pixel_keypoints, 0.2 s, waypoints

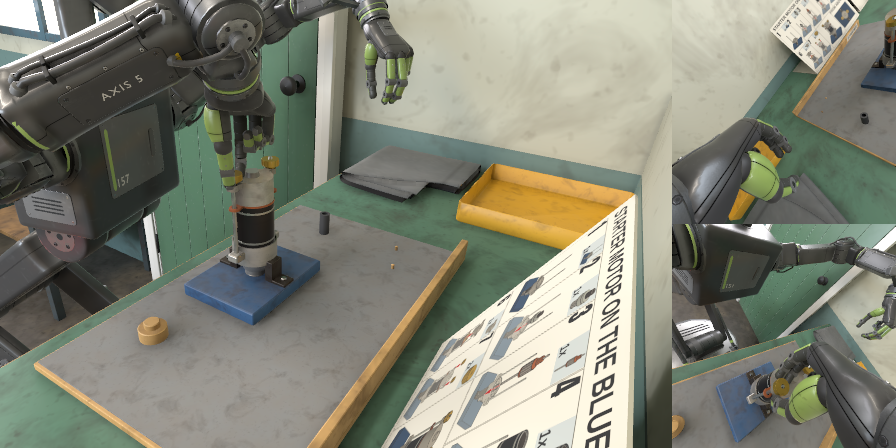R -135 -66 599, -5 89 45, -6 -46 89, 22, tips 15 29 124, 24 65 125, 6 66 126, -10 40 66, -21 39 59. L 90 -260 928, -5 89 46, -56 -41 72, 33, tips 15 -23 125, 24 -70 125, 6 -71 125, -10 -40 66, -22 -39 59. Base. Camera 427, 5 -89 -46

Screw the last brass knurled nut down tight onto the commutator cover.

R389280499392431503398415497t500503500i500501500m500499500r500500500l500500500 L550209500537303498551310503t500500500i500500500m500500500r500499499l500500499
